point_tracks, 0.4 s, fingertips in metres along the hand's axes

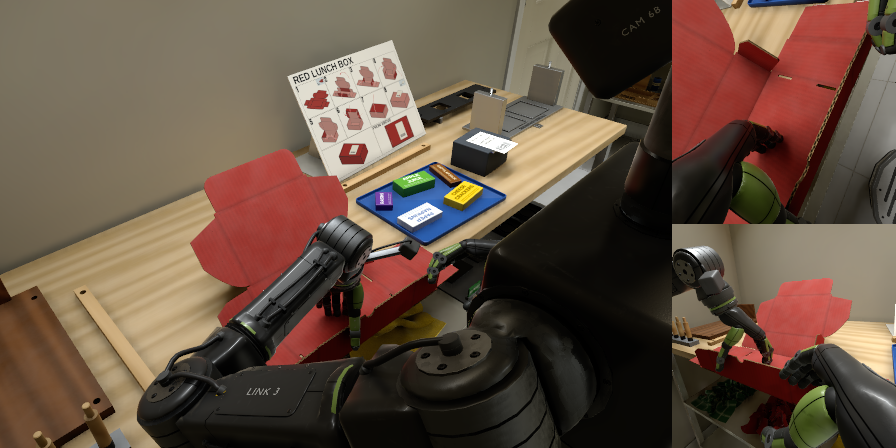R 204 117 875, -61 79 3, -76 -59 29, 60, tips 15 9 124, 21 84 125, 4 85 125, -11 86 122, -21 92 107. L 22 178 867, 6 94 32, 16 31 -94, 96, tips 16 8 123, 21 -106 124, 4 -107 125, -12 -107 122, -28 -104 102. Base. Camera 1482, -3 -81 -58
0: (492.2, 235.4, 0.872)
1: (469.3, 303.8, 0.864)
2: (432.0, 275.5, 0.887)
3 thumb: (0.015, 0.009, 0.124)
4 index: (0.021, 0.084, 0.125)
5 middle: (0.004, 0.085, 0.125)
6 ring: (-0.011, 0.086, 0.122)
7 little: (-0.021, 0.092, 0.107)
10: (343.9, 261.7, 0.828)
11: (354.1, 342.6, 0.813)
12: (341.9, 309.0, 0.921)
13 thumb: (0.016, 0.008, 0.123)
14 index: (0.021, -0.106, 0.124)
15 middle: (0.004, -0.107, 0.125)
16 ring: (-0.012, -0.107, 0.122)
17 little: (-0.028, -0.104, 0.102)
base: (0.000, 0.000, 0.000)

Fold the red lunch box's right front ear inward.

0: (496.5, 239.3, 0.910)
1: (476.1, 303.2, 0.874)
2: (439.6, 278.7, 0.917)
3 thumb: (0.015, 0.010, 0.124)
6 ring: (-0.012, 0.085, 0.122)
7 little: (-0.031, 0.084, 0.110)
10: (343.3, 265.8, 0.837)
11: (353.9, 346.3, 0.816)
12: (342.2, 314.7, 0.926)
13 thumb: (0.015, 0.007, 0.124)
15 middle: (0.005, -0.117, 0.124)
16 ring: (-0.013, -0.107, 0.122)
